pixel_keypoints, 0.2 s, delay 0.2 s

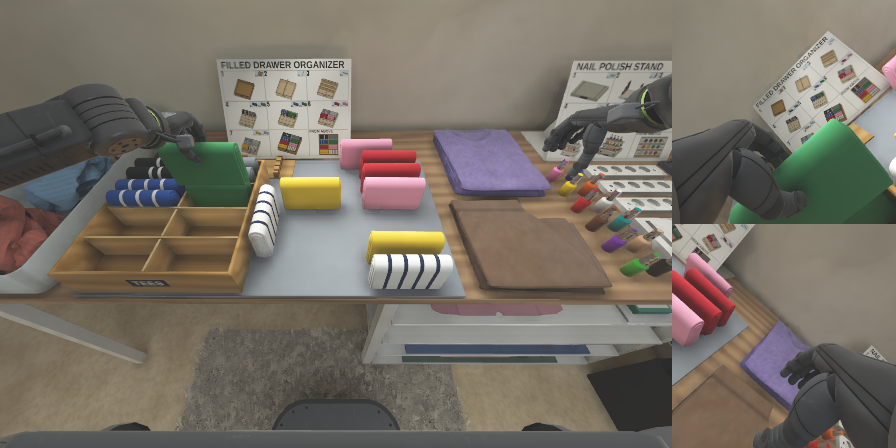R 419 -123 469, 0 64 77, 0 -77 64, 63, tips 12 1 105, 18 77 106, 4 77 106, -10 77 102, -23 78 90. L -289 -158 532, -1 38 93, -1 93 -38, 33, tips 13 -16 104, 17 -62 105, 3 -62 105, -11 -62 103, -23 -58 92. Base. Head 0 50. Camera 546, 0 -64 -77

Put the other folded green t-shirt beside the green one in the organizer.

R778299501735419505712382497t500500500i500500500m500500500r500500500l500500500 L319332517354410517358388507t500486497i500508499m500504499r500502499l500501500 B500500500
